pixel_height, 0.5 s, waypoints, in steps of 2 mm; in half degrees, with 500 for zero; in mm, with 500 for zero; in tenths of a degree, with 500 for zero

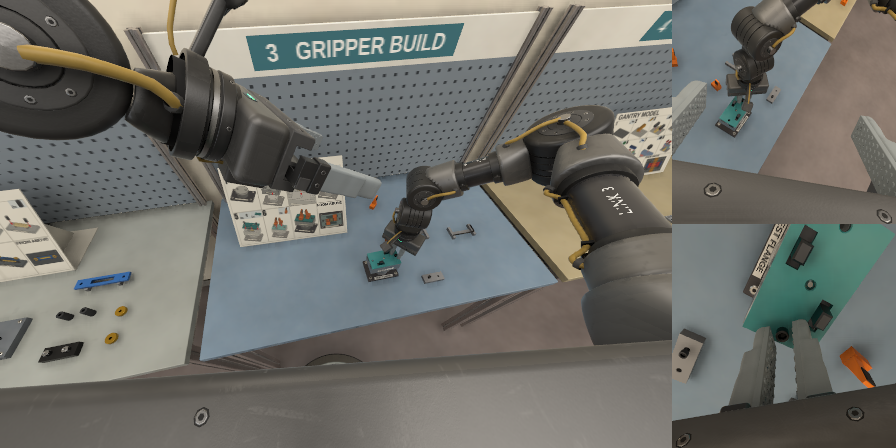R 198 650 360, 0 100 0, -80 0 60, 15. L -1 163 212, 72 59 36, 52 -12 -85, 110. Base. Camera 1613, 0 80 59, 100 0 0

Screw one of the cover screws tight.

R395252481500513500485 L334159725 B500500500
